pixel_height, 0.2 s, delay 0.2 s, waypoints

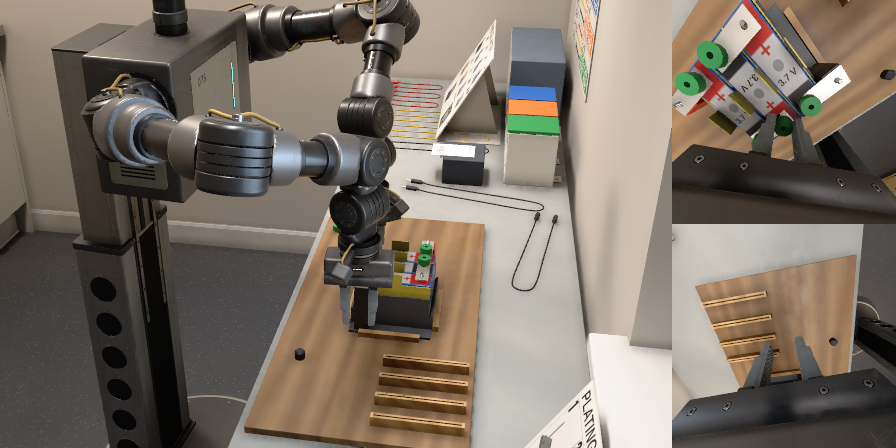R 33 821 1190, 0 100 0, -99 0 12, 31. L 62 865 1477, 0 100 0, -91 0 -42, 23. Base. Camera 1009, 0 48 88, 100 1 0

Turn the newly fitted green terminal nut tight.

R358315188501500500500 L368252143500614500489 B500500500
